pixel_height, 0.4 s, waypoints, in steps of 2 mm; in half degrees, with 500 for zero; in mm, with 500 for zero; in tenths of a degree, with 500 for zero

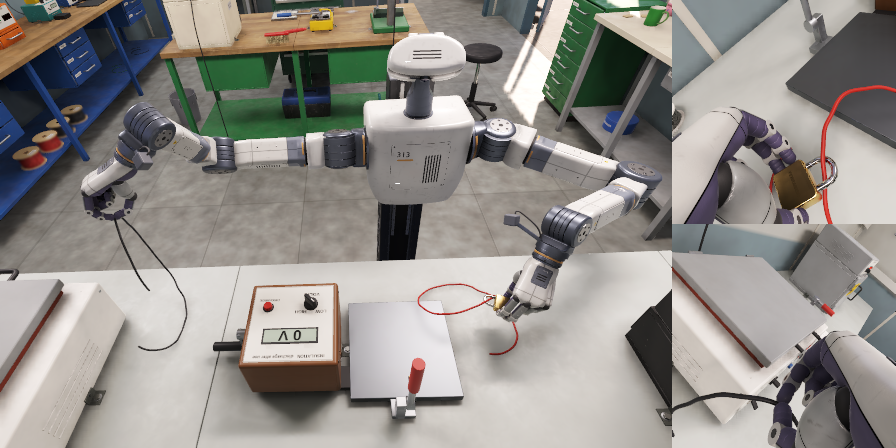R -506 513 562, -16 97 -18, -90 -22 -38, 0, tips 17 35 107, 20 48 108, 7 45 63, -10 43 56, -22 42 51. L 344 749 470, -22 97 10, 41 0 91, 37, tips 12 -14 125, 23 -68 124, 7 -63 126, -10 -43 56, -22 -42 51. Base. Camera 1717, -4 70 71, 100 6 0

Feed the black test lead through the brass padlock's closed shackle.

R103185649487472517500t504524484i505481481m500500500r500500500l500500500 L504305485500500500485t501481497i500500500m499516493r500500499l501500500 B500500500
